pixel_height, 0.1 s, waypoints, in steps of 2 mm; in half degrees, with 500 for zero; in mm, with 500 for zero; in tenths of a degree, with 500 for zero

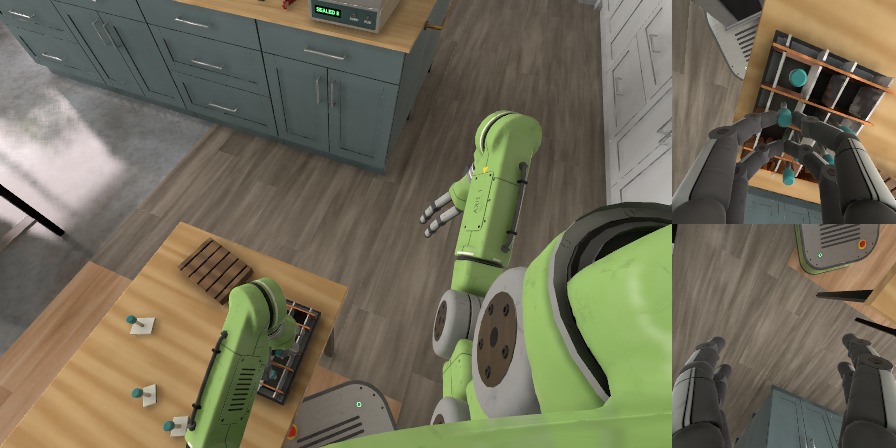R 276 621 398, 0 100 0, -99 0 -14, 126, tips 18 -74 147, 18 74 147, -18 74 147, -18 -74 147. L -126 757 164, 0 100 -1, -100 0 5, 12, tips 18 13 146, 18 -14 146, -18 -5 143, -18 6 143. Base. Camera 1594, 0 84 54, 100 0 0

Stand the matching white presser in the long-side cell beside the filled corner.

R456221487 L279343414500500500488t500492497i500512495m500507497r500493497 B500500499
